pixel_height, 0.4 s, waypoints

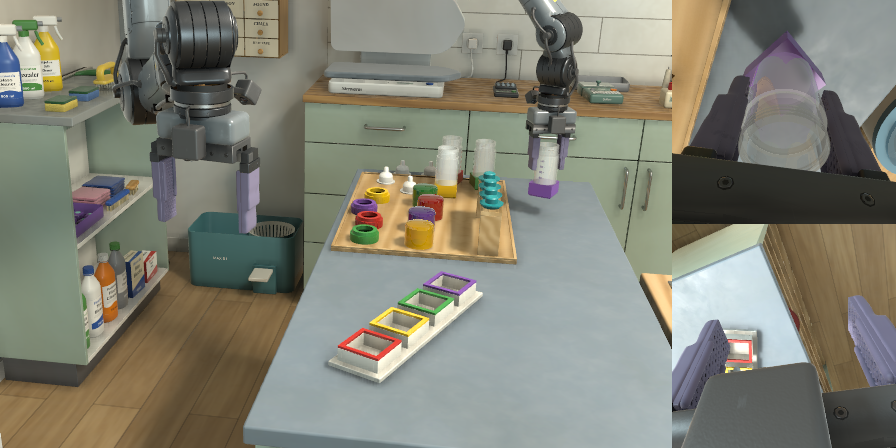R -146 323 902, 0 100 0, -95 0 32, 94. L 475 488 1735, 0 100 1, 99 -1 11, 51. Base. Camera 605, 1 35 94, 100 -2 0

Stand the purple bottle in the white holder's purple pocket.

R205213282 L531144186500500500491 B500500500
